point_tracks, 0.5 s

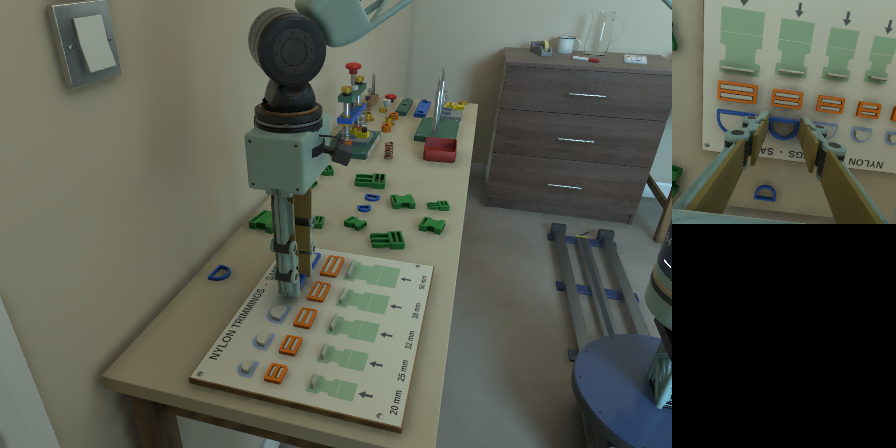R -64 75 777, 0 88 48, -28 46 -84, 46. Camera 484, 1 -88 -48
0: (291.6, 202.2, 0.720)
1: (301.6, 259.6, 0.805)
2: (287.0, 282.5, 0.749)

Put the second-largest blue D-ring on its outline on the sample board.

0: (291.7, 207.6, 0.724)
1: (302.5, 262.5, 0.814)
2: (285.7, 289.1, 0.749)
